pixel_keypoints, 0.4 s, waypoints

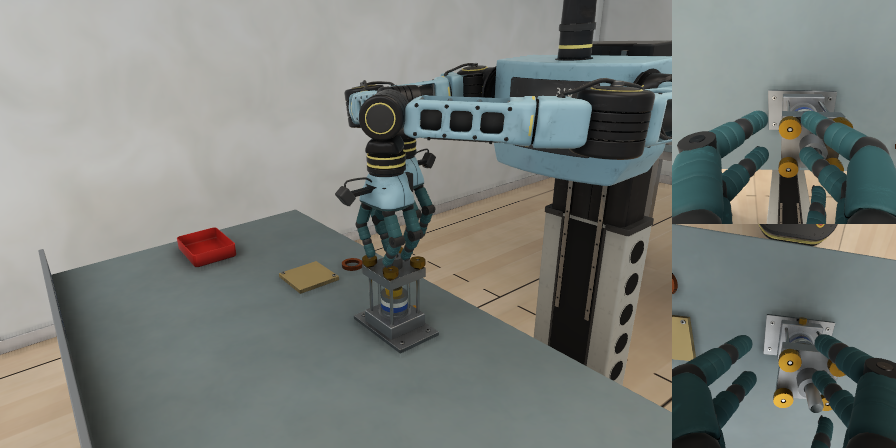R 118 6 927, 5 94 33, 65 22 -73, 52, tips 19 -34 131, 19 34 131, -19 34 131, -19 -34 131. L 85 44 820, 6 93 36, -55 -28 79, 27, tips 19 22 131, 19 -21 131, -19 -22 131, -19 23 131. Base. Camera 530, -6 -93 -37

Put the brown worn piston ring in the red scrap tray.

R539399583524489551561489584t500499500i500502500m500501500r500499500 L593417468577523463608530477t500500500i500500500m500500500r500500500 B500500500
